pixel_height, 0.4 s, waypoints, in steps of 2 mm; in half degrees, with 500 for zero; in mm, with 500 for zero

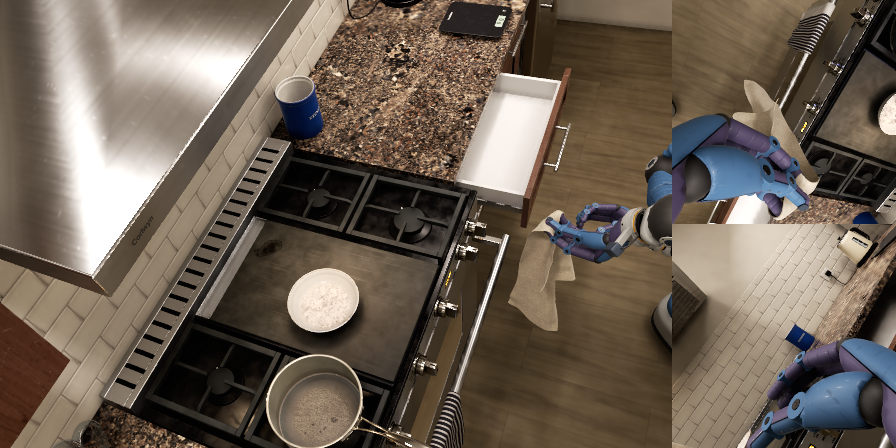R 379 1251 854, -92 -24 -32, -33 0 94, 36, tips 15 16 144, 23 67 142, 6 68 142, -11 68 138. L 241 1004 703, -74 19 65, -12 -98 15, 0, tips 14 -37 143, 24 -47 143, 7 -48 142, -10 -42 138. Camera 2310, -14 79 60, 99 17 0

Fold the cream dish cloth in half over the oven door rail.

R589228529t500499500r500501500 L552224653497499502500t502480497i497511495m499507497r500500500
